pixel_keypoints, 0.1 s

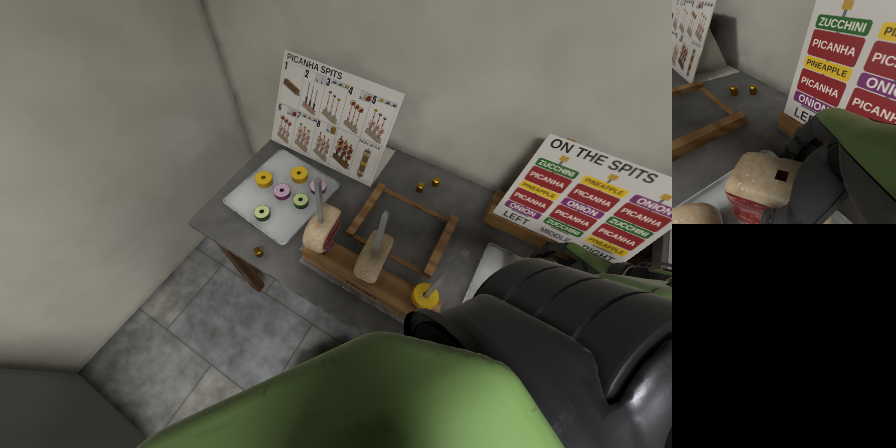R 514 111 739, -50 41 76, 5 -87 50, 48, tips 15 13 124, 21 76 126, 4 76 125, -12 77 121. Base. Camera 803, 0 -50 -87

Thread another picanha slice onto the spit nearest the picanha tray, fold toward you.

R759537495706578499699549489t502513499i500492499m500496499r500499500 B500500500
